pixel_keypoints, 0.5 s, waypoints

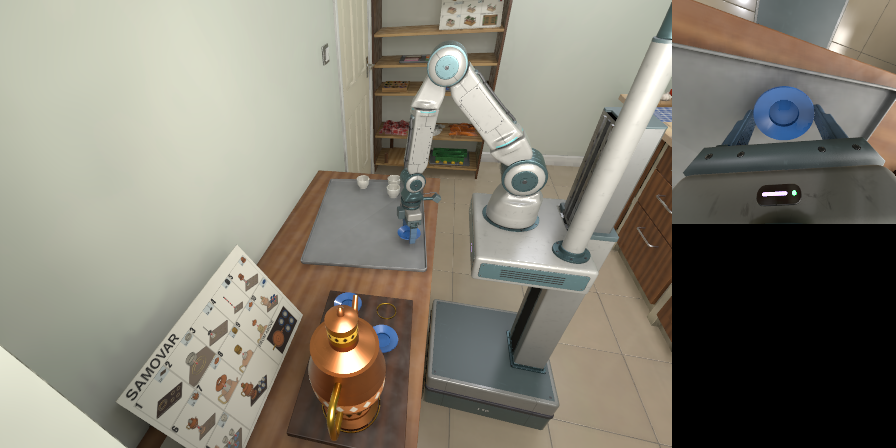R 268 31 1218, 8 79 61, 10 60 -79, 81. Camera 827, -8 -79 -61

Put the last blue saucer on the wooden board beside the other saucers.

R563506354556537364567563363
